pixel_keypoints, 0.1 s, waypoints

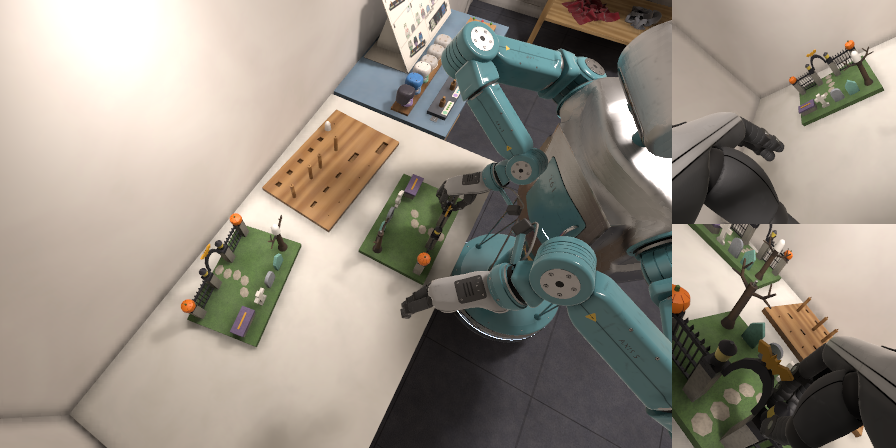R 303 -48 930, -1 46 89, -96 -26 12, 8, tips 15 33 125, 22 56 126, 4 56 126. L 183 142 616, 2 45 89, 100 -9 2, 96, tips 15 12 123, 21 -106 124, 4 -106 125. Base. Camera 941, -2 -45 -89

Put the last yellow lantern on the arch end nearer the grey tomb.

R626435505615475505608472504t500499500i500499500m500499500 L622588500 B500500500
